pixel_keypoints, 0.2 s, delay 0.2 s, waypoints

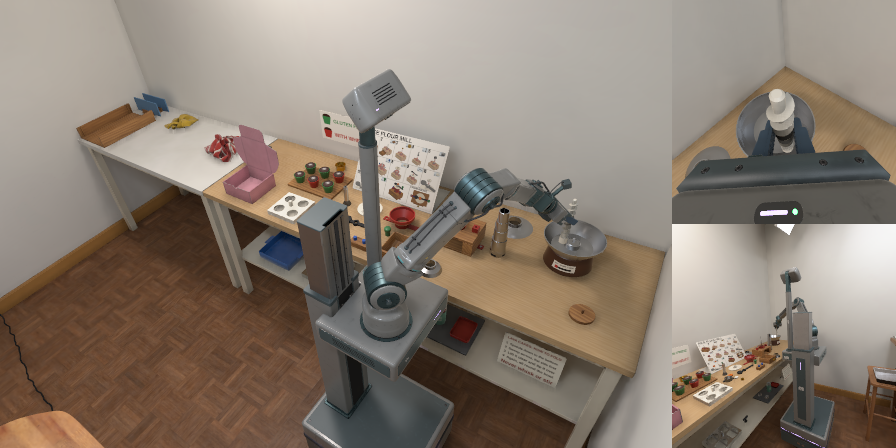R 788 -19 1524, 82 35 46, 16 62 -77, 24. Base. Camera 2069, -10 -76 -64

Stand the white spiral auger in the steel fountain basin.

R721463514739477511744486516 B500500500
